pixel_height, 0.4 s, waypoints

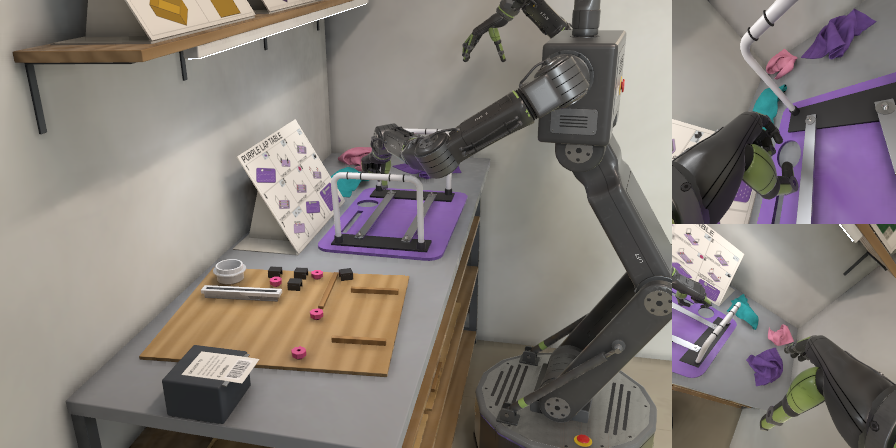R 448 333 2211, 1 100 0, -90 1 43, 96, tips 15 -12 123, 21 106 124, 4 106 125, -13 107 122, -28 104 102. L 103 666 2003, -4 99 10, 22 11 -97, 18, tips 17 -24 106, 17 -70 108, 6 -43 74, -10 -40 66, -21 -39 59. Base. Camera 742, -2 36 93, 100 5 0

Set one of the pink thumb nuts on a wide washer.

R483057410500500500500t500500500i500500500r500500500 L380184077500500500505t501505509i498492511m500500500r500500500l499500499 B500500500
